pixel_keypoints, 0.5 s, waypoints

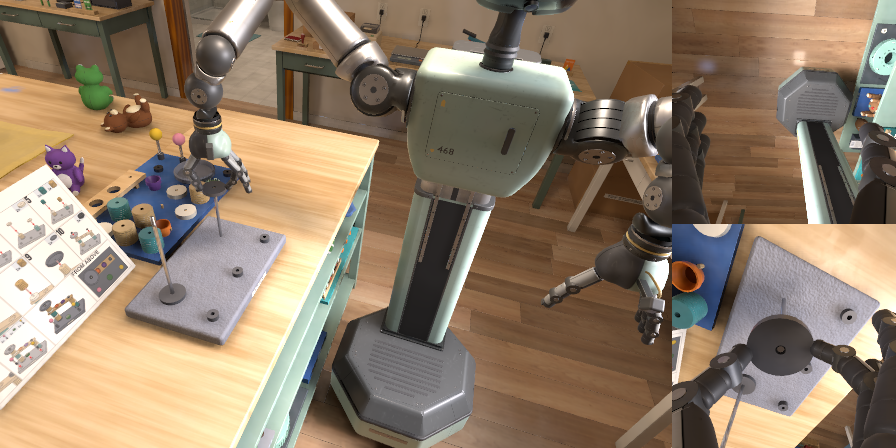R -293 -95 1004, -8 78 62, 97 -8 23, 49, tips 0 -37 144, 23 78 145, 0 30 146, -23 78 145. L 438 148 694, -6 77 63, -95 -25 20, 126, tips 0 76 145, 23 -74 147, 0 -74 147, -23 -74 147. Base. Camera 1611, 7 -77 -63

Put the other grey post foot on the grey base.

R377392562370464533392462529t500514498i500500500m500480495r500500500 L795553501713611501806649501 B500500500
